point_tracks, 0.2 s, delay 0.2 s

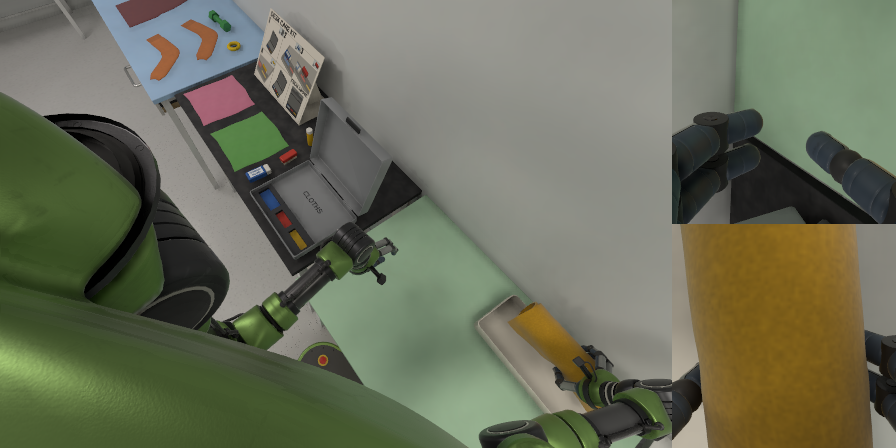R 630 368 813, 24 -9 97, 73 -64 -24, 72, tips 0 -45 145, 12 45 147, -12 43 147. L 144 89 887, 64 -2 77, -54 70 47, 26, tips 0 22 146, 12 -21 146, -12 -21 146. Base. Camera 1005, 0 -47 -88
0: (599.2, 389.2, 0.697)
1: (556.9, 370.6, 0.824)
2: (588.5, 352.1, 0.802)
3: (0.000, -0.045, 0.145)
4: (0.012, 0.045, 0.147)
5: (-0.012, 0.043, 0.147)
10: (360.7, 258.2, 0.795)
11: (379.8, 258.8, 0.898)
12: (389.5, 248.5, 0.876)
13: (0.000, 0.022, 0.146)
14: (0.012, -0.021, 0.146)
15: (-0.012, -0.021, 0.146)
base: (0.000, 0.000, 0.000)

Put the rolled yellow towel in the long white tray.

0: (590.4, 389.9, 0.720)
1: (553.0, 370.3, 0.845)
2: (578.5, 355.3, 0.826)
3: (0.000, -0.032, 0.144)
4: (0.012, 0.035, 0.146)
5: (-0.012, 0.034, 0.146)
10: (360.7, 258.1, 0.795)
11: (379.8, 258.8, 0.898)
12: (389.5, 248.5, 0.876)
